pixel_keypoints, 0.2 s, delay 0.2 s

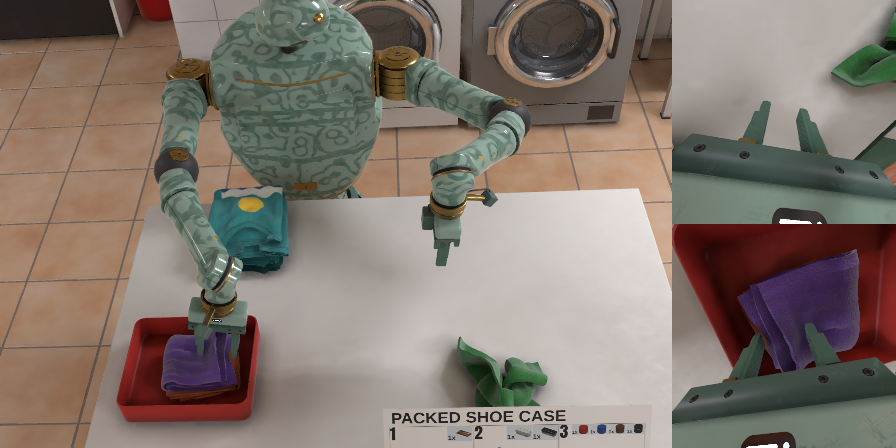R -239 253 1746, -10 78 62, -99 -9 -5, 56. L 210 56 1738, -2 71 71, 1 71 -71, 37. Base. Camera 1455, -8 -71 -71

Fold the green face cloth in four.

R380608489402675488364672491 L609476500 B500500500
